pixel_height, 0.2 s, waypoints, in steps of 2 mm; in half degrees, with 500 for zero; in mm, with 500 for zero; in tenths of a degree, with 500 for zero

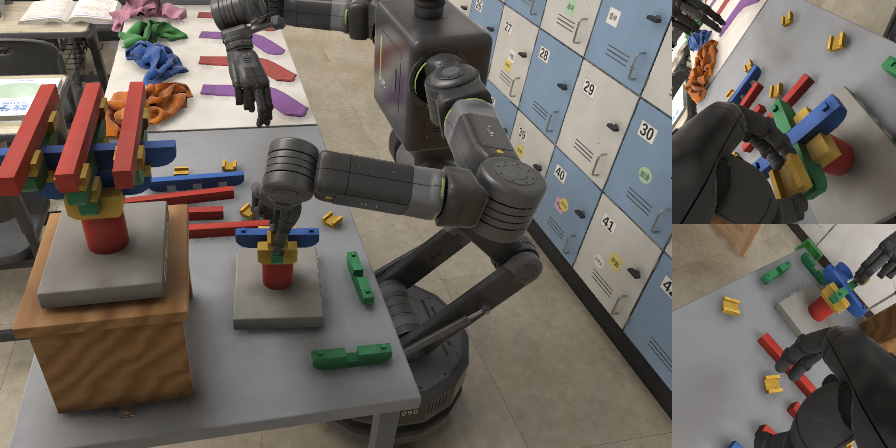R -146 579 1179, 0 100 0, 45 0 -89, 58, tips 15 11 125, 24 83 126, 6 83 125, -10 40 66, -21 39 60. L -65 597 757, -17 99 -1, 8 0 -100, 29, tips 15 -23 124, 23 -68 125, 6 -67 125, -10 -43 56, -22 -42 50. Base. Camera 1571, 3 60 80, 100 -5 0

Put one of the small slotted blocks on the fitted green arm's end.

R256112496500500500499t500500500i500500500m500500500r500500500l500500500 L277237486501503503485t501486497i500505499m500506498r500500500l500500500 B500500500
